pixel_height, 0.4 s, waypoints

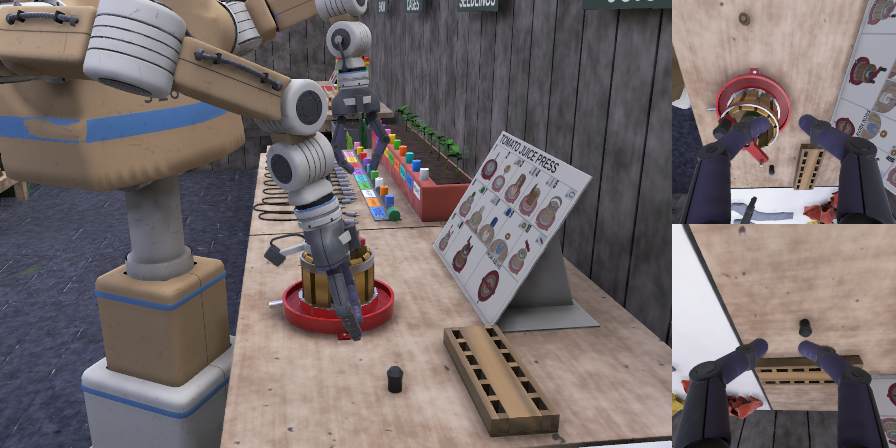R 17 403 799, 29 96 -6, 8 4 100, 31, tips 0 -25 146, 0 23 146. L 43 279 1219, 8 99 -8, 98 -7 21, 29, tips 0 23 146, 0 -23 146. Base. Camera 533, -1 31 95, 100 2 0

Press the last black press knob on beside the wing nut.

R392342077503511494504t500499500i500502501 L394157254494470494499t500500500i500500499 B500500500
